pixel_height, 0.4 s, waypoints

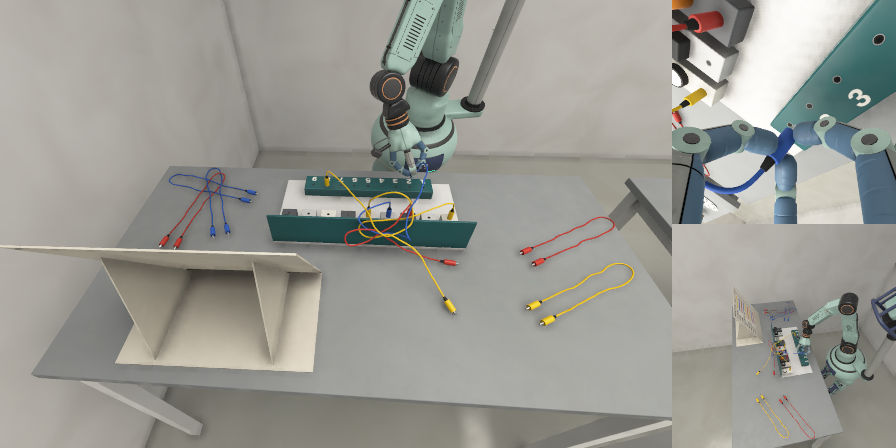R 212 586 723, 37 90 -22, 4 22 98, 15, tips 0 -14 132, 16 8 141, -12 9 132. Base. Camera 688, -2 74 67, 100 2 0

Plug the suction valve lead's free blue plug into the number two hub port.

R412175086500500500486t500504497i500500500m505494495
